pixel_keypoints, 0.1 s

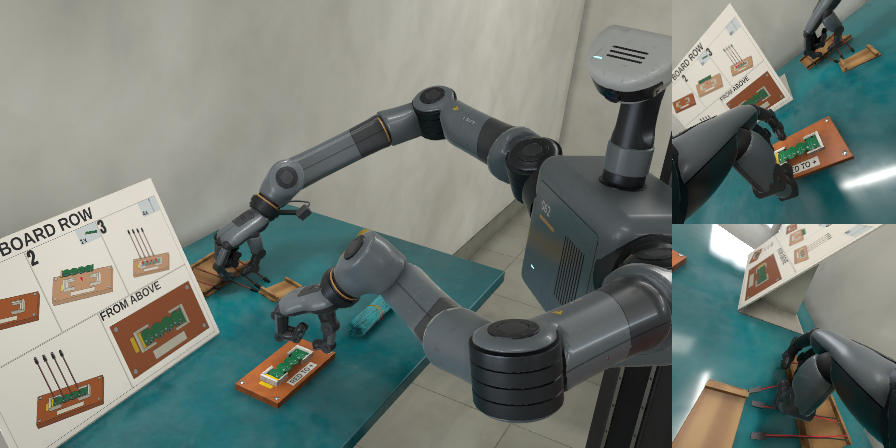R -197 106 1496, -9 93 35, -85 10 -51, 6, tips 17 31 107, 25 62 109, 6 44 74, -13 40 66. L -56 197 1225, -9 90 43, 93 23 -29, 21, tips 17 -20 107, 26 -72 109, 6 -44 74, -13 -40 66. Camera 764, 5 -90 -42

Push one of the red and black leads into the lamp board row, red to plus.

R403493499405576498395578500t500500500i500500500m500500500r500500500 L470584500478685499453672501t501501500i500500500m500500500r500500500
